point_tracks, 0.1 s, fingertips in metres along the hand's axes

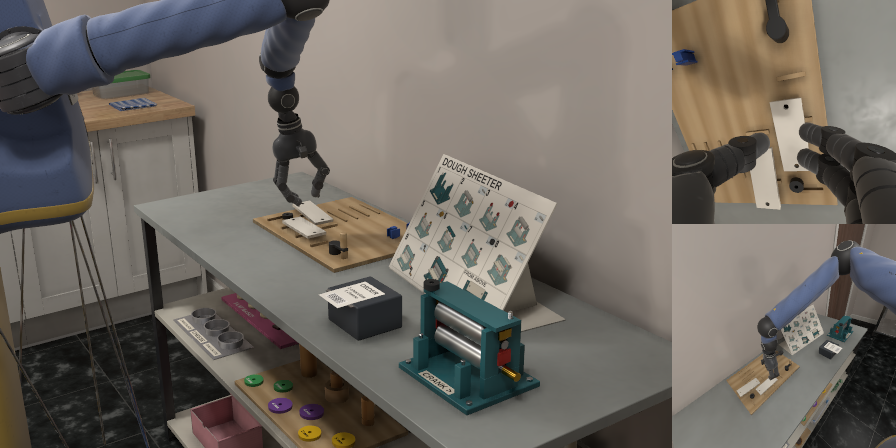R -80 -80 2210, 18 87 46, -94 29 -19, 30, tips 0 -27 176, 15 25 179, -15 26 178. Base. Camera 812, -3 -94 -34
0: (294.5, 149.9, 2.155)
1: (313.2, 189.4, 2.214)
2: (294.8, 194.9, 2.205)
3 thumb: (0.000, -0.027, 0.176)
4 index: (0.015, 0.025, 0.179)
5 middle: (-0.015, 0.026, 0.178)
base: (0.000, 0.000, 0.000)

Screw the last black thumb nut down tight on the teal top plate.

0: (292.3, 148.8, 2.189)
1: (308.5, 188.2, 2.252)
2: (291.2, 193.9, 2.235)
4 index: (0.015, 0.026, 0.179)
